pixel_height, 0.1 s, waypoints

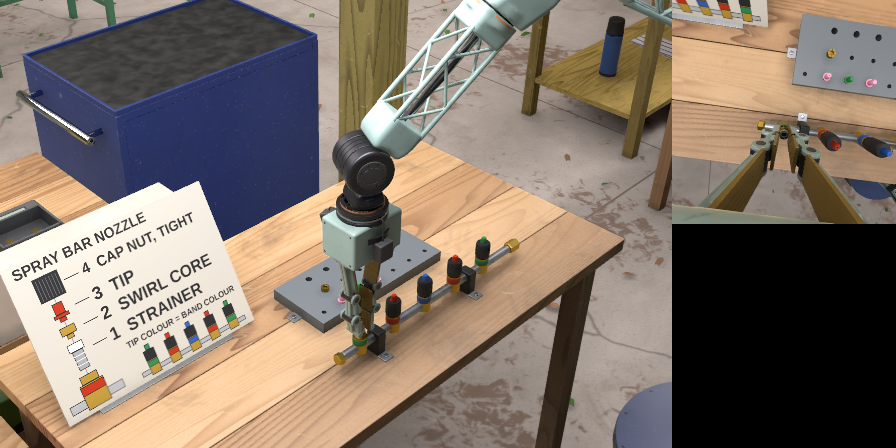R 48 1144 1345, 0 100 0, 72 0 69, 16. Base. Camera 1248, 0 57 82, 100 0 0

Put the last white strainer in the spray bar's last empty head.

R359320101500501500496 B500500501
